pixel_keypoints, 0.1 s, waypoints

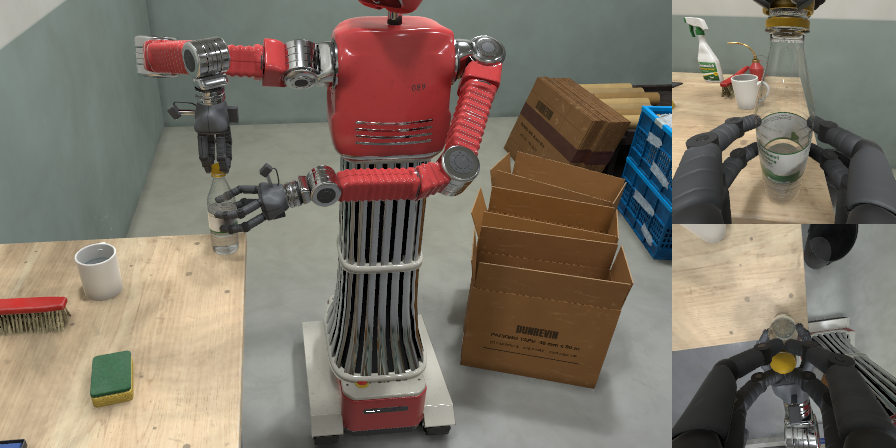R -256 -126 1283, -1 85 53, 0 -53 85, 0, tips 20 -7 145, 18 8 145, -18 8 145, -18 -10 145. L -256 -25 1345, -96 26 -2, -16 -53 84, 50, tips 18 33 146, 18 -33 146, -18 -34 146, -18 34 146. Camera 790, 1 -85 -53

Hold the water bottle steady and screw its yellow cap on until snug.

R376333500381414500383408500t499513493i500483491m500481491r500518492 L438461500387473496387491504t500486497i500521495m500521495r500478495
